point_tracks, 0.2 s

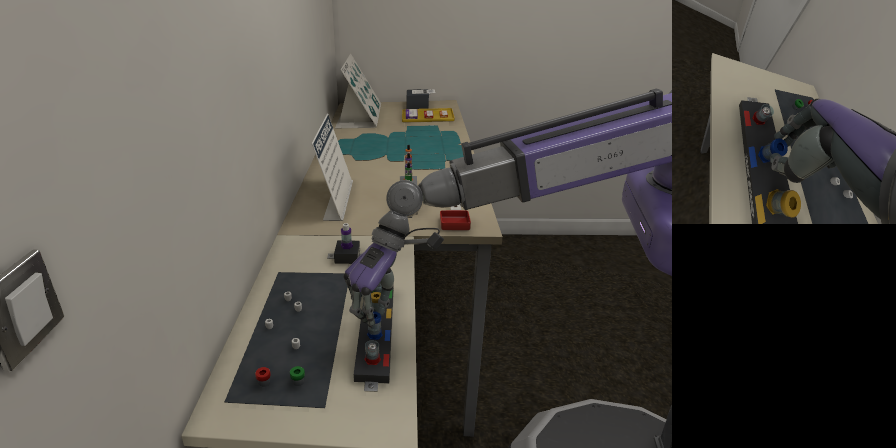R 73 175 976, 7 89 45, -74 35 -58, 19, tips 15 30 122, 24 64 123, 7 64 123, -8 29 64, -17 31 57. Base. Camera 671, -6 -89 -46
0: (370.3, 260.5, 0.922)
1: (379.8, 309.0, 0.987)
2: (365.8, 318.2, 0.965)
3: (0.015, 0.030, 0.122)
4: (0.024, 0.064, 0.123)
5: (0.007, 0.064, 0.123)
6: (-0.008, 0.029, 0.064)
7: (-0.017, 0.031, 0.057)
base: (0.000, 0.000, 0.000)

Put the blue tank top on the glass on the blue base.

0: (371.2, 260.9, 0.922)
1: (379.1, 312.4, 0.979)
2: (367.2, 315.1, 0.974)
3: (0.016, 0.045, 0.117)
4: (0.023, 0.057, 0.121)
5: (0.006, 0.055, 0.119)
6: (-0.009, 0.029, 0.064)
7: (-0.016, 0.031, 0.058)
